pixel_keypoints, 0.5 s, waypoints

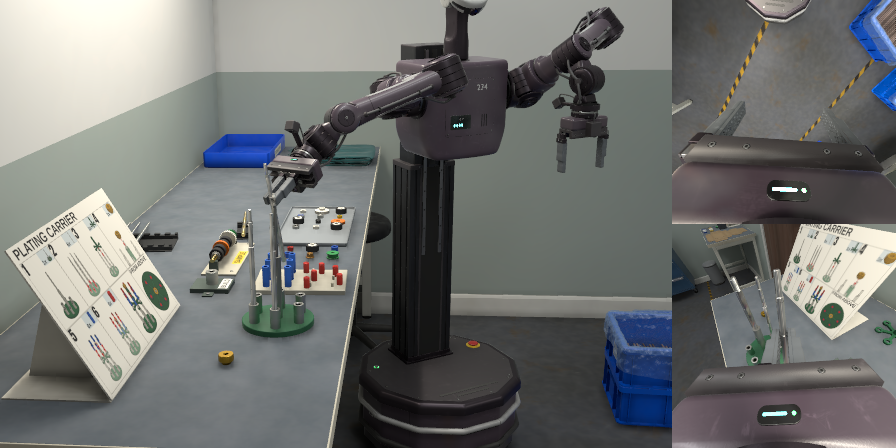R -134 -54 1708, -46 63 -62, -85 -13 51, 10. L 606 -146 1994, 1 96 28, 91 -13 40, 110. Base. Camera 659, -1 -96 -28

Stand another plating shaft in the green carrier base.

R502448451476487441467484438 L745339500762407500721415500 B500500500
